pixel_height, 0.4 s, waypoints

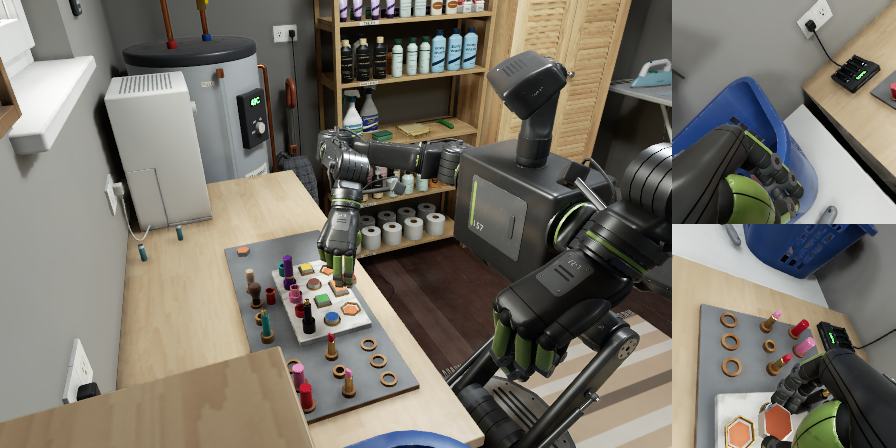R 6 557 764, 0 100 0, -26 0 -97, 27, tips 15 25 124, 24 67 125, 6 67 125, -10 42 56, -22 42 51. L 183 370 344, 0 100 -1, 97 0 23, 0, tips 15 -41 123, 24 -49 125, 6 -50 125, -10 -41 61, -22 -40 55. Camera 674, -2 49 87, 100 3 0

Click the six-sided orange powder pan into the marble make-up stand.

R349298057500493499485t501517496i499492498m499492497r500500500l500500500 L519362304500500500500t501498499i499501499m500501499r500500500l500499500
